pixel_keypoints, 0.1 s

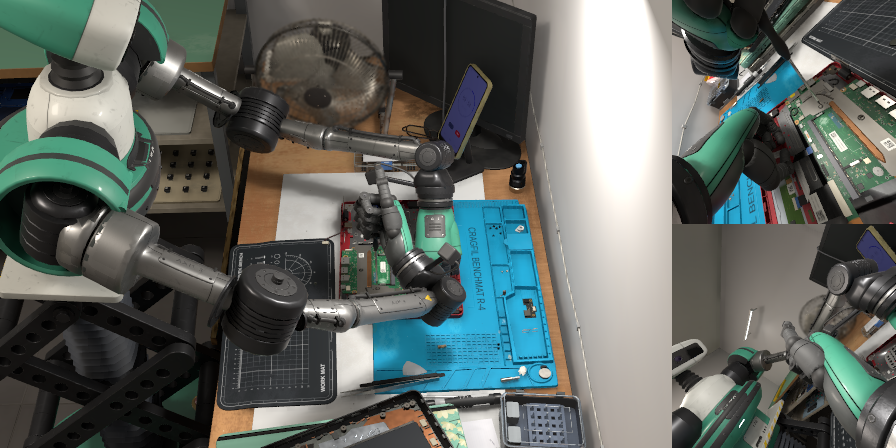R 7 -35 1540, -94 -33 -6, 24 -79 57, 0, tips 54 100 77, 23 46 56, 5 45 53, -12 42 46, -29 41 43. L 157 99 1698, 5 72 69, 3 -69 72, 1, tips 18 -35 106, 18 -59 107, 6 -43 74, -10 -40 66, -22 -39 60. Base. Camera 1246, -6 -73 -68

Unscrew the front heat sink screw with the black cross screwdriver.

R572510496503466505508453504t501500500i499502499m500502499r500502499l500501500 L590514503589582502589592504t501494497i501505498m500500497r500500497l501500497 B500500500
